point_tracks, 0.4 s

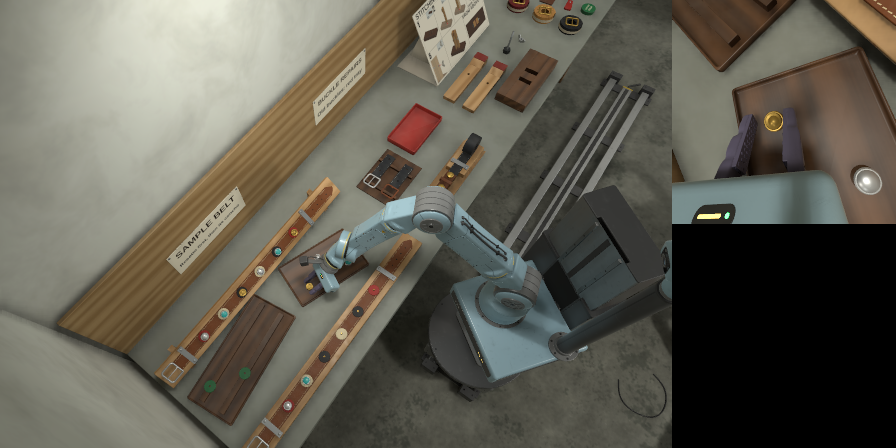R -88 184 1473, -66 60 45, -44 -79 42, 32. Base. Camera 1419, -5 -44 -89
0: (332.1, 259.1, 1.419)
1: (310.9, 287.3, 1.462)
2: (304.2, 273.7, 1.483)
base: (0.000, 0.000, 0.000)

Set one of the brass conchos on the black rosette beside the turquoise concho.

0: (332.1, 259.8, 1.421)
1: (311.0, 287.9, 1.464)
2: (304.3, 274.3, 1.486)
